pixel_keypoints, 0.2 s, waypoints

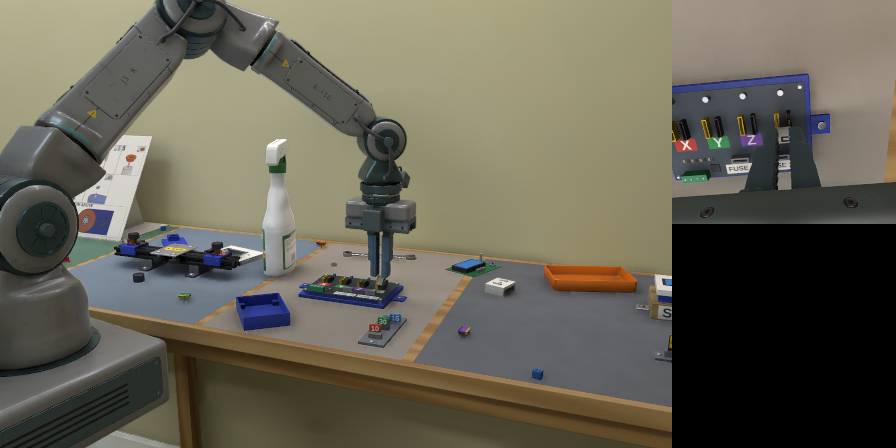R 76 78 1103, 1 97 23, 92 8 -39, 9. Base. Camera 382, -1 -97 -23

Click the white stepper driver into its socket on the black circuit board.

R545466504534566505553569503 B500500500
